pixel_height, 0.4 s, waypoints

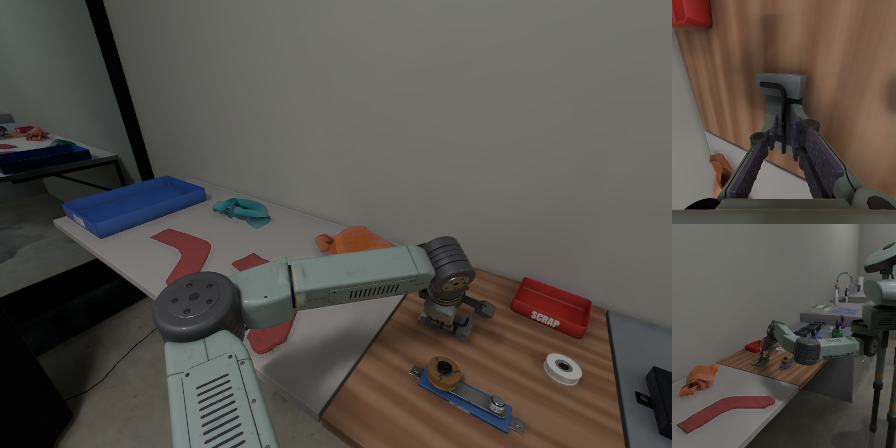R 240 490 496, 27 87 42, -49 50 -72, 16. Base. Camera 523, 0 46 89, 100 0 0

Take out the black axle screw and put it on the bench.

R444314070492492502508 B500500500
